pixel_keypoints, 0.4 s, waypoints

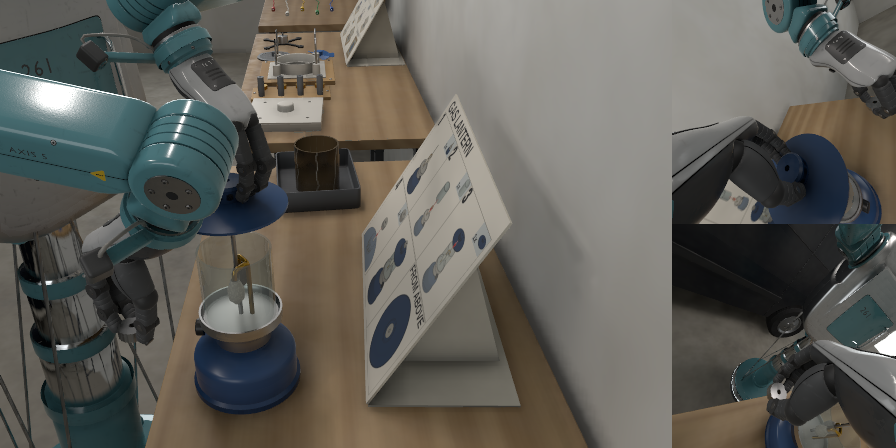R -195 95 631, 1 87 49, -74 -32 59, 19, tips 15 29 124, 24 63 125, 6 62 125. L -121 -46 738, 1 87 50, -83 -27 50, 38, tips 15 -18 124, 21 -72 126, 4 -70 125. Base. Camera 608, -2 -87 -49

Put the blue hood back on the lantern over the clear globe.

R275482500305654507290638493t503514496i498490497m501496498 L382293504379440499407454509t501484498i499511498m500506499 B500500500
